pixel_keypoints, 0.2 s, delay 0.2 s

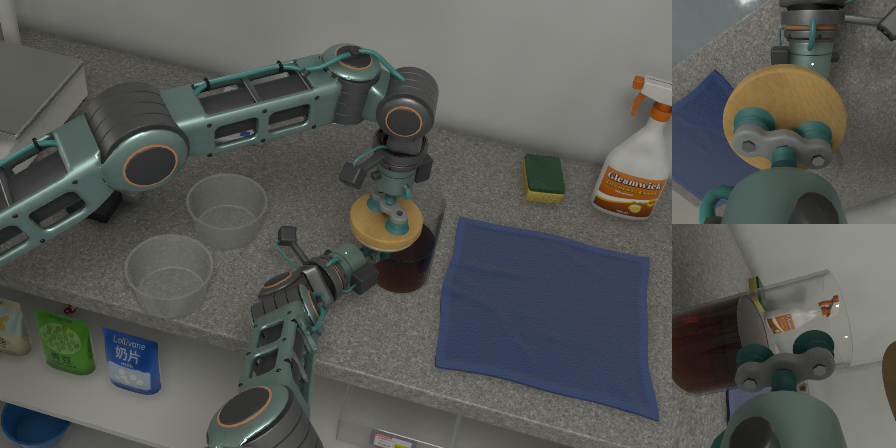R 71 22 1289, 71 -45 54, 9 -70 -70, 0. L 70 -11 1178, -8 70 71, -49 -65 58, 0. Camera 1981, 8 -70 -71

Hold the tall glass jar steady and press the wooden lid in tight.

R464602478523548479525534478 L564364522
